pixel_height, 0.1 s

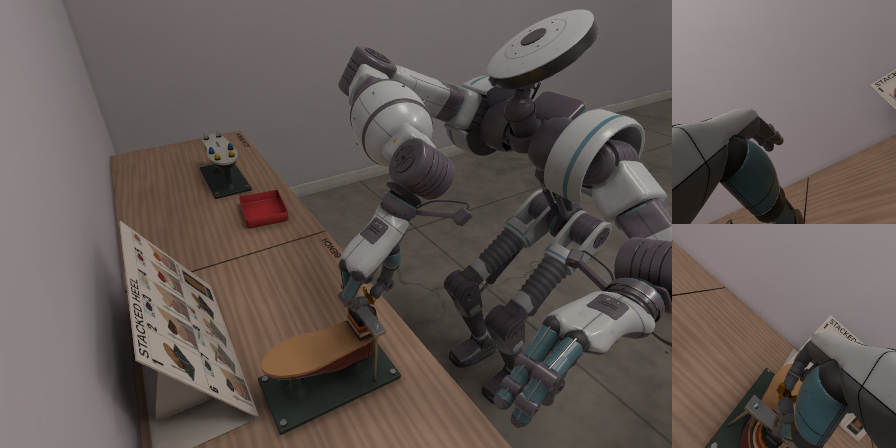R 40 535 548, -5 100 4, -82 -2 -58, 2, tips 24 42 133, 27 72 135, 9 56 78. L 233 481 315, -50 78 -37, 63 62 47, 119, tips 21 14 152, 30 -130 154, 6 -130 154. Base. Camera 761, -2 56 83, 100 3 0

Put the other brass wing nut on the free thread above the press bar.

R373312203500502500498t501506498i501494498m500500500 L530396280500500500500t500500500i500500500m500500500 B500500500
